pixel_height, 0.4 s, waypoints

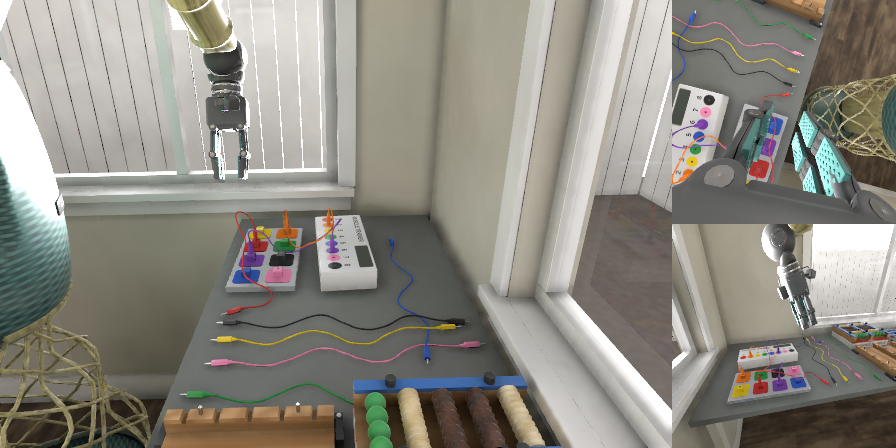R -224 284 912, 2 94 -35, -100 0 -5, 36. Camera 574, -1 41 91, 100 2 0

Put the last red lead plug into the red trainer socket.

R227185265464554507500
